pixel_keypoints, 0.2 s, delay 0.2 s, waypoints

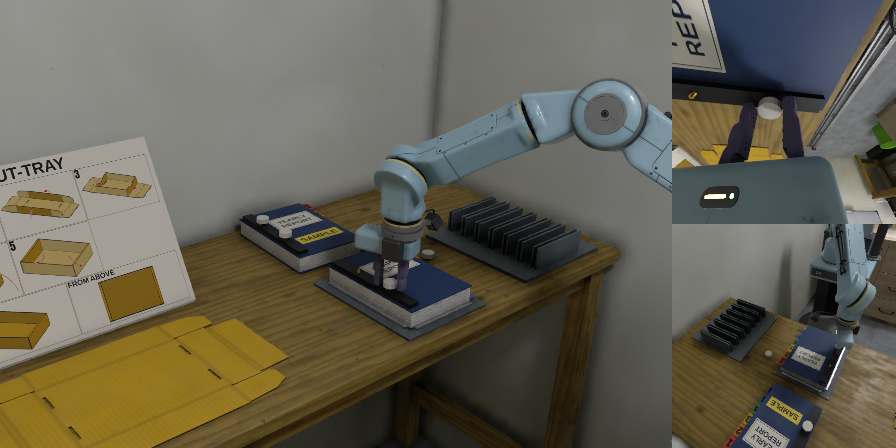R 106 99 1407, -3 91 41, 87 22 -43, 31. Base. Camera 1531, 3 -91 -41

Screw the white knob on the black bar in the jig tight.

R564485508546584495575578521 B500500500
